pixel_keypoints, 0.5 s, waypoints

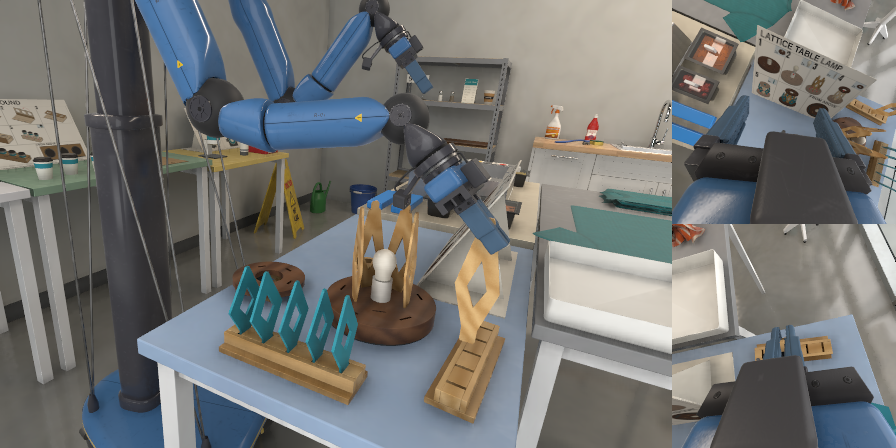R 230 25 583, 57 81 -11, -49 24 -84, 8. L 224 -343 1014, 58 81 10, -23 29 -93, 94. Camera 409, 7 -95 -31

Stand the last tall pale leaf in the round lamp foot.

R535399567582483595581488606 L561233500
